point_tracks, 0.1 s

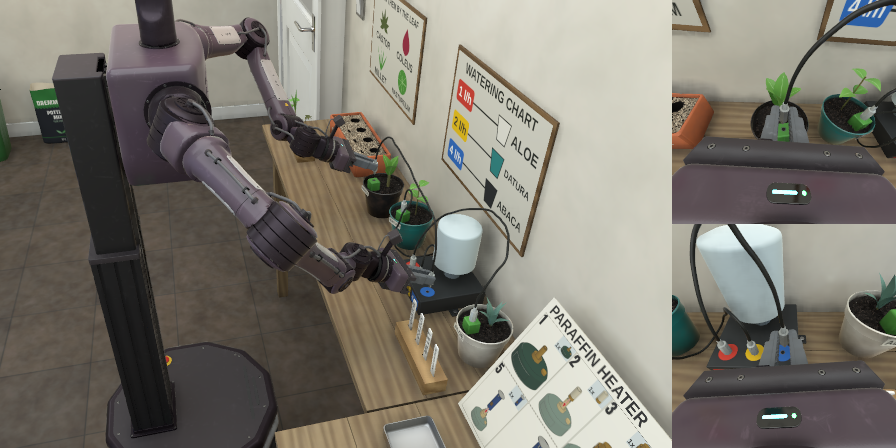R 212 124 1394, 85 20 48, 32 52 -79, 14. L 101 -168 1682, 89 25 39, 18 58 -80, 13. Base. Camera 1000, 3 -81 -58
0: (384.1, 267.5, 1.336)
1: (422.8, 271.8, 1.407)
2: (429.2, 280.3, 1.381)
10: (333.0, 150.7, 1.636)
11: (372.3, 166.3, 1.669)
12: (369.6, 160.4, 1.695)
base: (0.000, 0.000, 0.000)

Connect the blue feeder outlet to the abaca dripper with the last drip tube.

0: (383.6, 267.9, 1.338)
1: (423.5, 273.8, 1.404)
2: (427.3, 279.0, 1.388)
10: (332.8, 151.8, 1.637)
11: (371.7, 166.1, 1.674)
12: (370.0, 162.5, 1.691)
